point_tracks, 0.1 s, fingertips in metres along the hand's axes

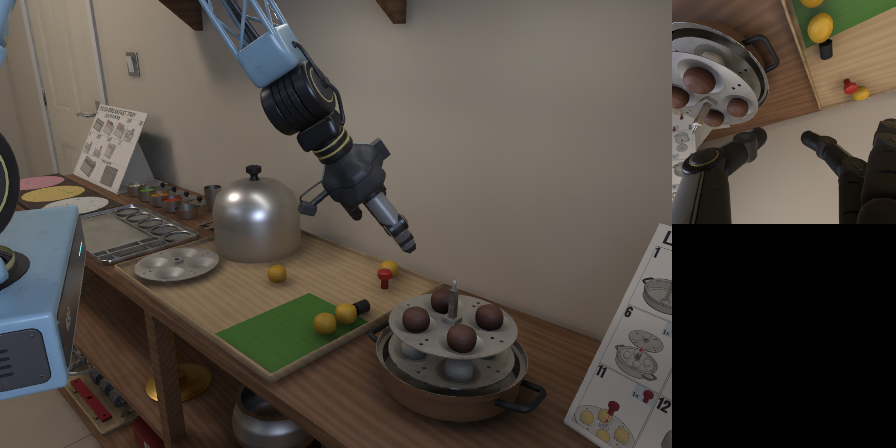R 101 13 877, 56 70 45, -28 -36 89, 45, tips 0 -35 176, 30 122 160, 0 33 178, -30 125 157. Camera 1328, -1 -94 -34
0: (356.4, 178.4, 0.823)
1: (402.8, 238.5, 0.848)
2: (387.9, 224.0, 0.906)
3 thumb: (0.000, -0.035, 0.176)
4 index: (0.030, 0.122, 0.160)
5 middle: (0.000, 0.033, 0.178)
6 ring: (-0.030, 0.125, 0.157)

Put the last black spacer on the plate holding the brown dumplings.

0: (341.7, 191.7, 0.841)
1: (389.1, 244.7, 0.880)
2: (369.4, 230.9, 0.934)
4 index: (0.030, 0.126, 0.156)
5 middle: (0.000, 0.034, 0.178)
